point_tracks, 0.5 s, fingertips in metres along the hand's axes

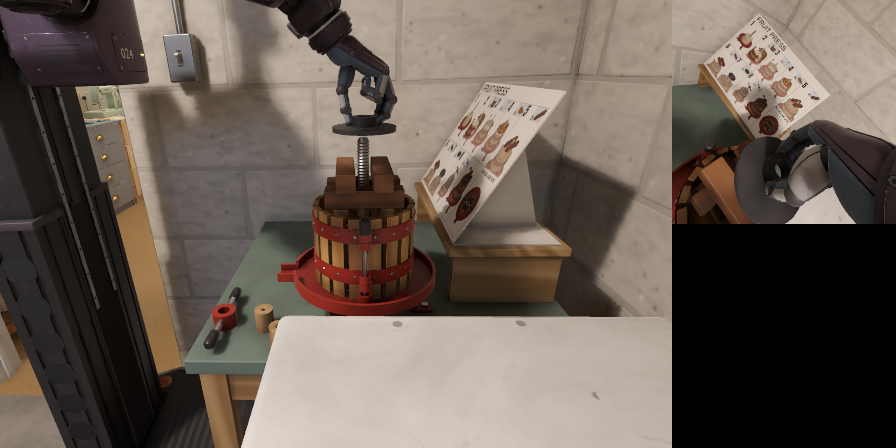R 43 -165 591, 2 92 38, 97 -10 20, 30, tips 13 18 104, 20 60 105, 4 60 105, -8 36 47, -18 35 43. Base. Camera 423, -3 -93 -38
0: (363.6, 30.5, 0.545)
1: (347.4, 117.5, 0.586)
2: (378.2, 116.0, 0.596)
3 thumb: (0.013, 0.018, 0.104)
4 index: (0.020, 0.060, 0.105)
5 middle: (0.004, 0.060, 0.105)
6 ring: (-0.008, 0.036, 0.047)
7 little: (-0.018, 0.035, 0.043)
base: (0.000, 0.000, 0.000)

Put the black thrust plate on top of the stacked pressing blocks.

0: (359.8, 42.7, 0.551)
1: (350.9, 127.9, 0.594)
2: (372.4, 126.1, 0.600)
3 thumb: (0.014, 0.047, 0.094)
4 index: (0.018, 0.045, 0.101)
5 middle: (0.005, 0.047, 0.100)
7 little: (-0.018, 0.036, 0.043)
